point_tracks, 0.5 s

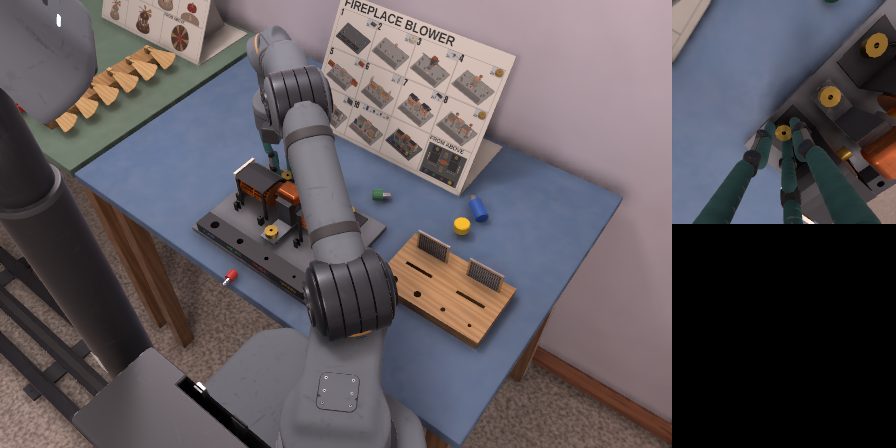R -103 -108 1280, 3 65 76, 74 49 -46, 28. Base. Camera 940, -3 -65 -76
0: (281.3, 128.9, 1.189)
1: (279.0, 167.2, 1.291)
2: (294.9, 177.4, 1.269)
base: (0.000, 0.000, 0.000)

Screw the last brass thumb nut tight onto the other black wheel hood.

0: (281.0, 128.9, 1.190)
1: (280.9, 167.9, 1.290)
2: (292.5, 176.8, 1.271)
